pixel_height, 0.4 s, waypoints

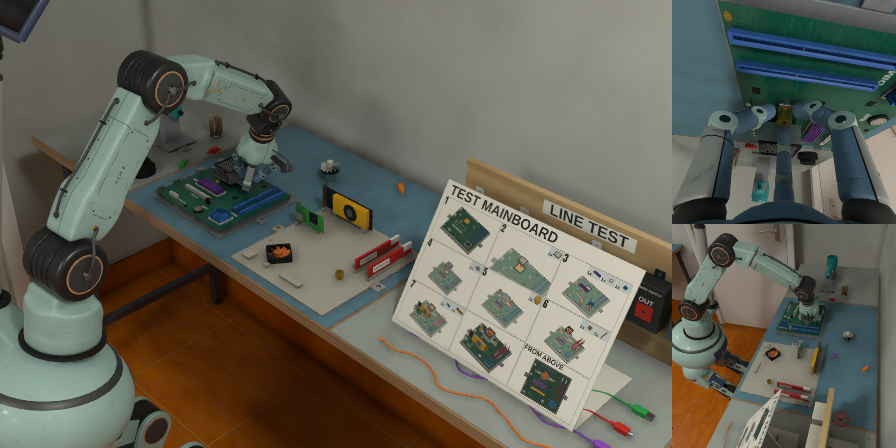R -211 1105 1921, -26 93 28, -91 -13 -40, 24, tips 0 -20 146, 18 10 146, -17 10 147. Base. Camera 1148, 0 54 84, 100 0 0

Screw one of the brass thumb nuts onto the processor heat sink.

R248178043499500500491t500504500i496498500m505497499 B500500500
